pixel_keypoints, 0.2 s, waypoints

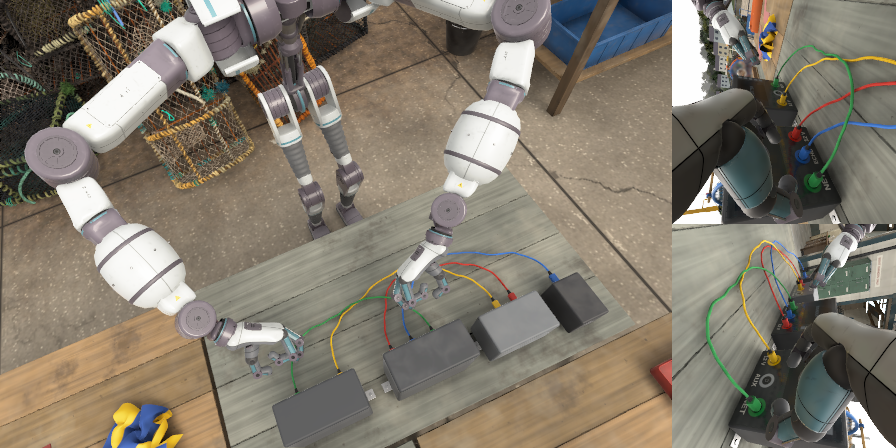R -131 355 988, 37 87 32, 91 -41 6, 31, tips 24 23 136, 24 95 138, 9 54 93. L 228 202 1023, 32 90 30, 92 -37 12, 32, tips 24 -22 136, 24 -95 137, 9 -54 93. Base. Camera 1149, -12 -48 -87

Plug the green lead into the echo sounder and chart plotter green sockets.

R418630490429695491449682491t500500500i500500500m500500500 L569530493588586494573597495t500499500i500500500m500500500 B500500500
